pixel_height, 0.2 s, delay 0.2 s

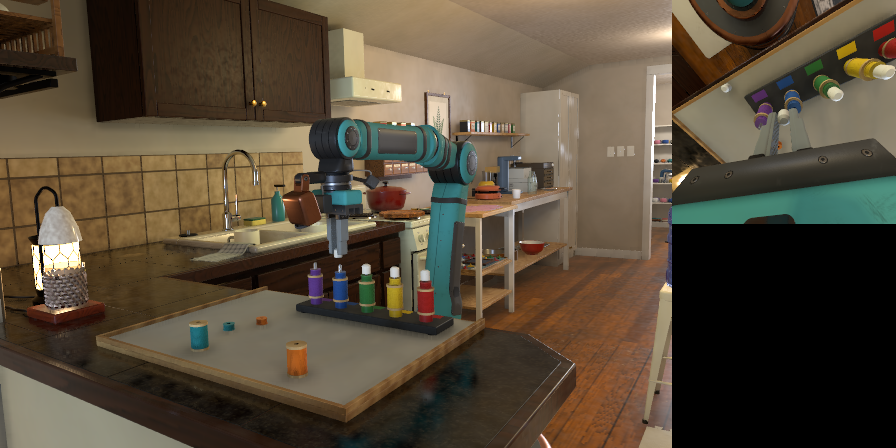R -3 187 1150, -1 100 0, 63 1 -78, 16. Camera 337, 0 12 99, 100 4 0

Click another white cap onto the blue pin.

R338248151500472499484
